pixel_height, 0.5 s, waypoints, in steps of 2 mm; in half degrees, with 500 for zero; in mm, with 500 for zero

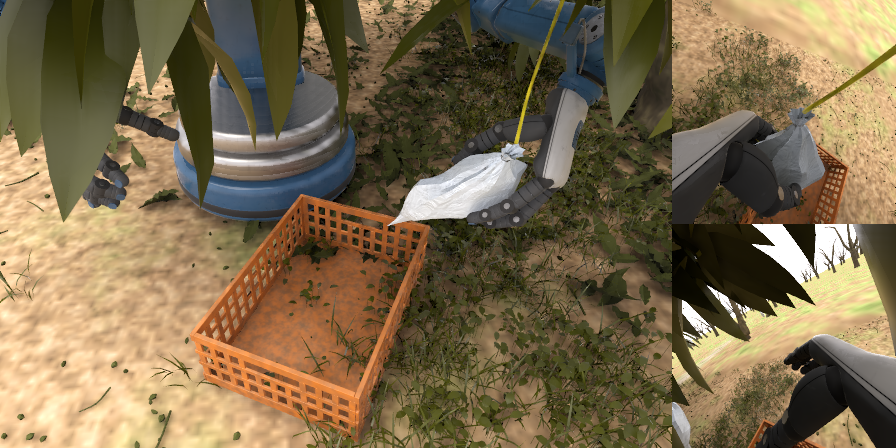R -310 398 645, 86 46 -20, -20 -5 -98, 136, tips 21 -15 175, 30 148 177, 6 149 178, -18 150 173, -40 147 146. L 216 441 631, -80 56 21, -22 -61 76, 75, tips 23 -30 176, 29 -128 180, 4 -124 179, -17 -120 173, -39 -124 155. Camera 956, -1 64 76, 100 1 0

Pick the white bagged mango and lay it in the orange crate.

R144155279500500500500 L468170262515501504485t499480495i500503500m502519497r500501500l500501500
